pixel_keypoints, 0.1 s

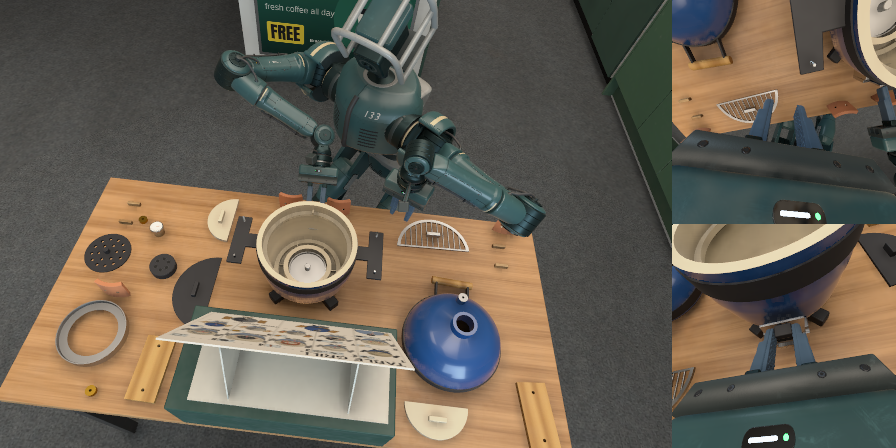R -61 -45 1222, -11 99 3, -99 -11 1, 23. L 167 -30 1089, -6 55 83, -85 -46 25, 30. Base. Camera 1879, 5 -55 -83

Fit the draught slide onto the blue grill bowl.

R482415504482476504475476504 B500500500
